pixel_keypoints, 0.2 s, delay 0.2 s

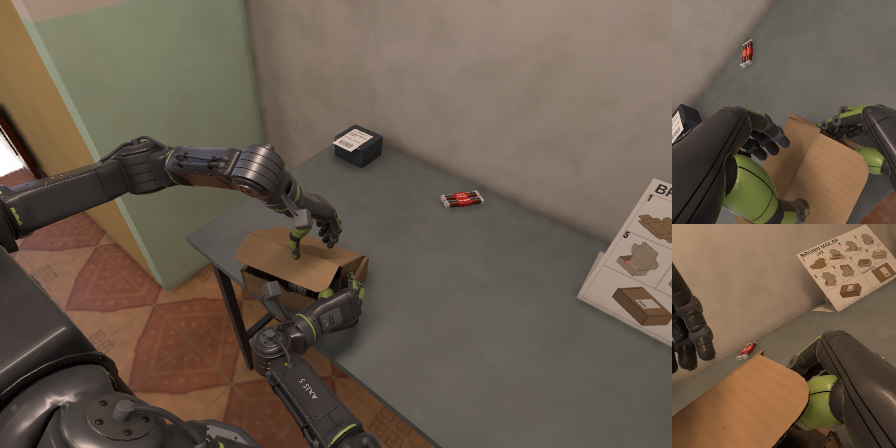R 19 116 809, 14 -35 92, 97 -15 -21, 0, tips 19 42 124, 21 58 127, 4 52 125, -12 47 121, -27 48 109. L -43 44 755, -11 75 65, -82 31 -49, 57, tips 15 -11 124, 21 -83 125, 4 -83 125, -12 -84 122, -27 -86 109. Base. Camera 759, 0 -72 -70

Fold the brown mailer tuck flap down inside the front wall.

R501631503504585503514583503t495514494i500489497m500498499r500500500l500500500 L477481527458562529494537527t500500500i500500500m500500500r500500500l500501500 B500500500
